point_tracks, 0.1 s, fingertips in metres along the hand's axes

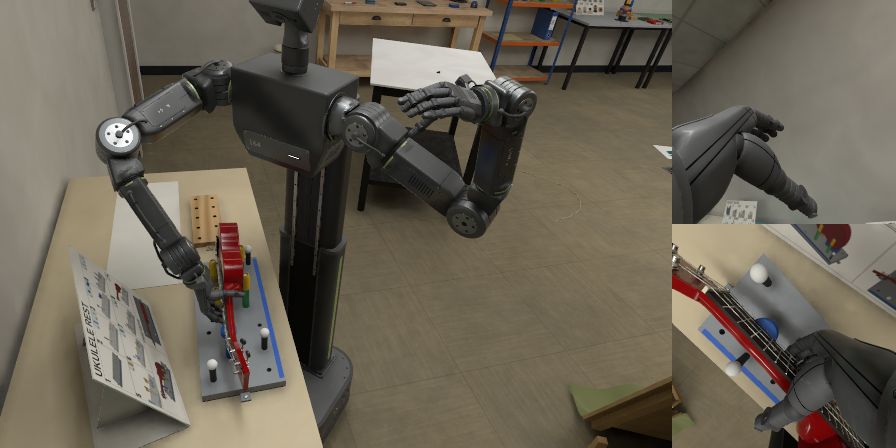R -257 211 1191, 81 30 51, -49 82 29, 72, tips 12 -3 105, 18 81 106, 3 81 105, -11 82 102, -23 81 89. L 120 -171 770, -87 48 11, 28 30 91, 81, tips 13 10 103, 18 -89 104, 3 -90 105, -11 -90 102, -24 -88 86. Base. Camera 1844, 9 -81 -58
0: (186.3, 296.3, 1.129)
1: (240.4, 292.7, 1.177)
2: (224.7, 320.8, 1.204)
3 thumb: (0.012, -0.003, 0.105)
4 index: (0.018, 0.081, 0.106)
5 middle: (0.003, 0.081, 0.105)
6 ring: (-0.011, 0.082, 0.102)
7 little: (-0.023, 0.081, 0.089)
10: (475.5, 79.8, 0.757)
11: (412.8, 132.4, 0.816)
12: (404.3, 101.4, 0.724)
13 thumb: (0.013, 0.010, 0.103)
14 index: (0.018, -0.089, 0.104)
15 middle: (0.003, -0.090, 0.105)
16 ring: (-0.011, -0.090, 0.102)
17 little: (-0.024, -0.088, 0.086)
base: (0.000, 0.000, 0.000)

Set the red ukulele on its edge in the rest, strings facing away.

0: (187.5, 289.7, 1.119)
1: (240.4, 292.7, 1.178)
2: (219.5, 319.2, 1.197)
5 middle: (0.003, 0.082, 0.105)
7 little: (-0.024, 0.082, 0.089)
10: (475.4, 79.5, 0.757)
11: (412.7, 132.2, 0.816)
12: (404.1, 101.1, 0.724)
